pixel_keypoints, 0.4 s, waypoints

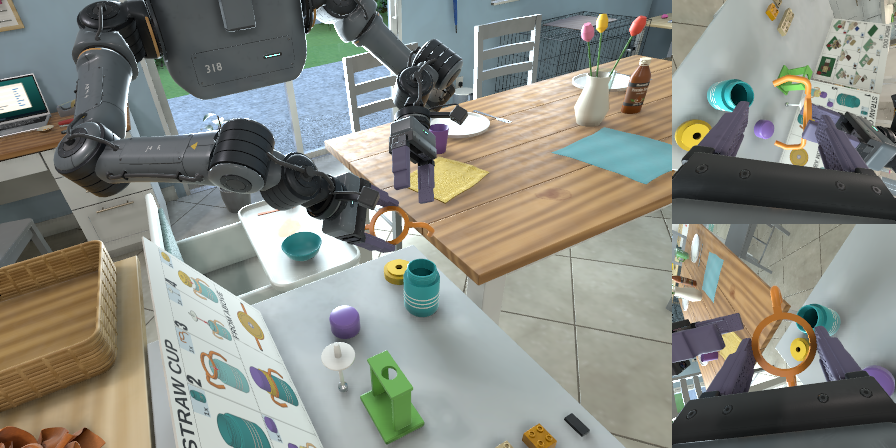R 87 1 738, 74 29 61, -12 94 -31, 71. L 143 -63 780, -3 96 -28, -62 -23 -75, 80. Camera 651, -10 -82 -56

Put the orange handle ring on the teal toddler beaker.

R533465539563495556573545523 L585352502570447566609444533
